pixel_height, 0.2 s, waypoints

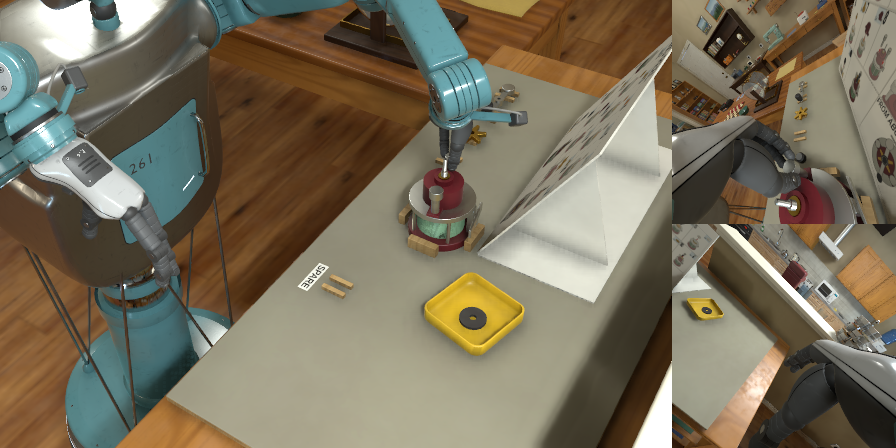R -247 629 640, 0 100 0, 83 0 -55, 96, tips 15 -12 123, 21 106 124, 4 106 125. L 156 811 1020, 0 100 0, 2 0 -100, 17, tips 15 -31 125, 24 -63 126, 7 -63 125. Base. Camera 944, -2 68 73, 100 3 0

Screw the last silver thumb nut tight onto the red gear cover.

R126248316t500500500 L450155133500540500483t501488497i499506498m499505498 B500500500
